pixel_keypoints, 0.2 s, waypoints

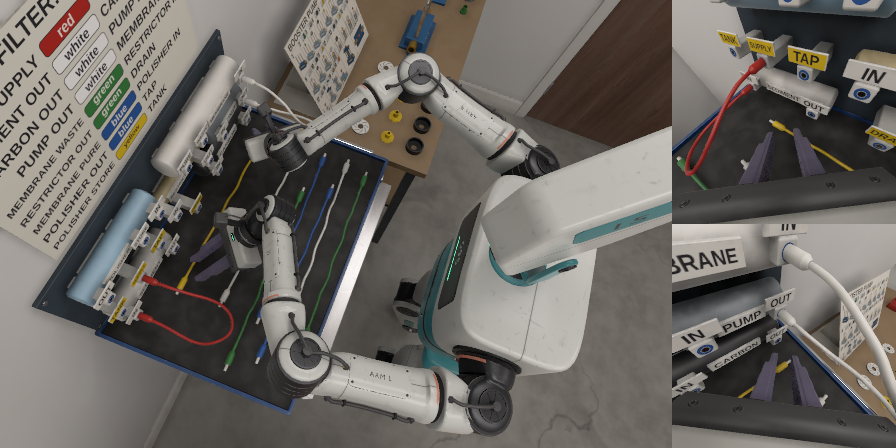R -186 -233 1108, -35 -35 87, 91 -35 23, 24. L -306 97 989, -73 46 51, -34 -89 32, 35. Base. Camera 1030, 10 -37 -92

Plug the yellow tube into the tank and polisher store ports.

R437374500417365500434357500 L382533504348557500357589501 B500500500
